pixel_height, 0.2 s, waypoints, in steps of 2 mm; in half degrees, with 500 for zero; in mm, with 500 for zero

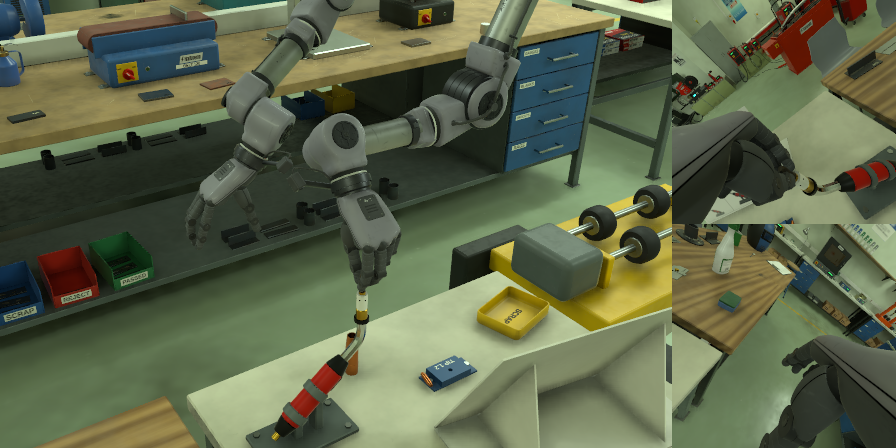R -201 702 1212, 0 100 0, -88 0 -47, 96, tips 15 -12 123, 26 105 124, 5 106 125, -16 106 122, -40 102 103. L 43 655 987, -1 100 1, -53 -1 85, 0, tips 14 -40 123, 21 -56 125, 5 -47 122, -12 -43 56, -28 -40 51. Camera 1685, 0 49 87, 100 0 0

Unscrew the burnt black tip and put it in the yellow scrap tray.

R226233492500500500500 L361279516500443499500t505475488i499516493m500502499r500501500l500501500
